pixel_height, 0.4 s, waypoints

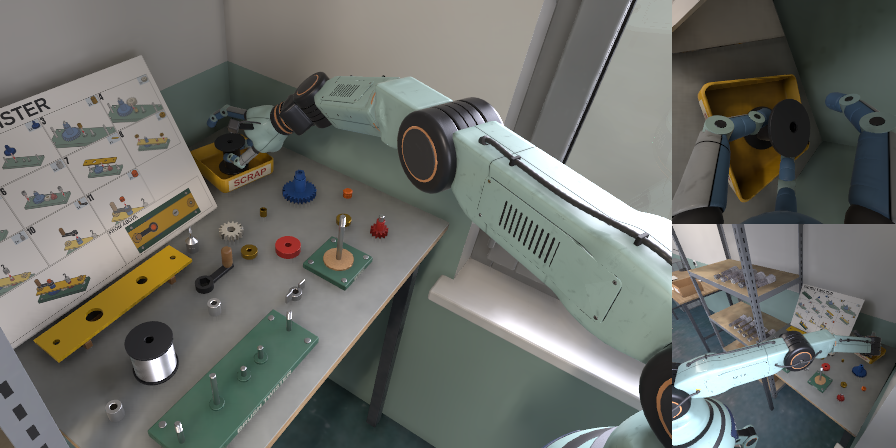R -174 601 909, -71 64 30, 5 -39 92, 57, tips 0 -23 146, 52 30 147, -21 18 152. Base. Camera 660, 5 66 75, 100 -7 0

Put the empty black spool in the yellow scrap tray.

R230147056500500500486t500508497i500500500m508489497 B500500500
